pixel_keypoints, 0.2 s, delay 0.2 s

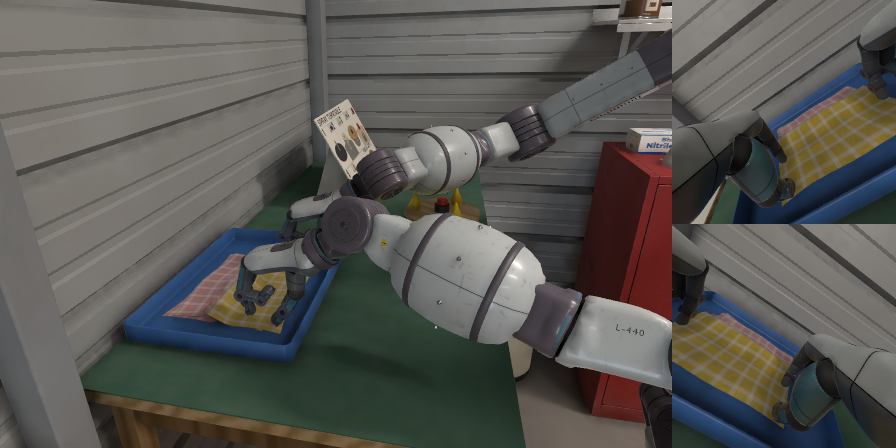R -76 68 982, -24 87 43, -94 -32 12, 16, tips 21 33 153, 23 84 155, 9 54 93. L -125 151 787, -24 87 43, 94 31 -11, 15, tips 21 -33 153, 23 -83 155, 9 -55 92. Base. Camera 1290, -3 -92 -38

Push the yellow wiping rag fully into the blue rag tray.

R474473502469549502456543501t500500500i500500500m500500500 L438542503436635502415623503t501502501i499500500m500500500 B500500500
